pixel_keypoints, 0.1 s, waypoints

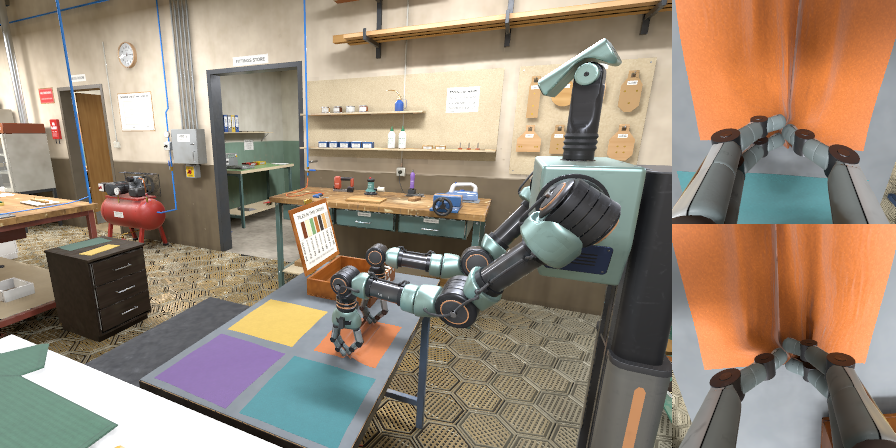R 132 336 1309, -4 98 18, -90 -12 42, 0, tips 0 -5 143, 12 7 146, -12 8 143. L 34 383 1123, 2 95 32, 90 12 -42, 0, tips 0 6 143, 12 -6 144, -12 -6 145. Base. Camera 1458, 0 -97 -24

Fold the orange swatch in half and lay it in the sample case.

R538592500539641500533639500t500506497i500492496m500497500 L510636499513688500507686500t500493497i500506498m500507497 B500499500
